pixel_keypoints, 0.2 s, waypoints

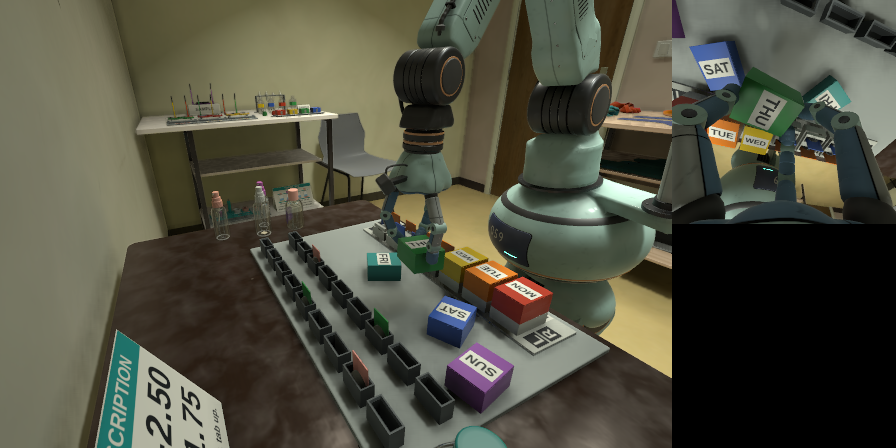R 132 25 575, 1 92 39, -26 -38 89, 53, tips 0 -58 148, 16 15 147, -17 15 147. Base. Camera 376, -3 -92 -40

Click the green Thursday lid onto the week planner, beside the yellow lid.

R589412531596522549569506508t500532496i495481494m505481494
